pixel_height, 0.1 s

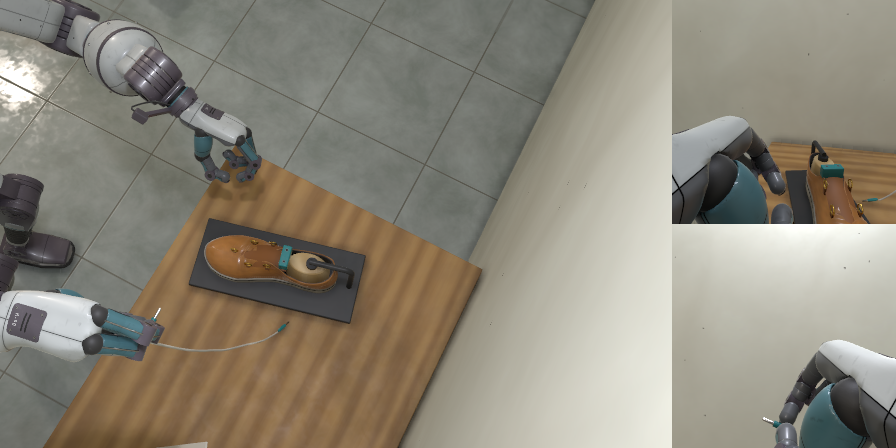R -168 943 207, 73 68 3, 64 -67 -39, 0, tips 25 46 133, 28 66 136, 9 56 79. L -124 1465 624, 20 76 -62, -96 28 4, 3, tips 24 -41 133, 27 -75 135, 8 -55 93. Base. Camera 1613, 5 94 34, 100 -5 0

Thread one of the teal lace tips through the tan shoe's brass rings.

R147337624498500505501t501505498i500496498m500500500 L234180148500500500501t500500500i500500500m500500501 B500500500
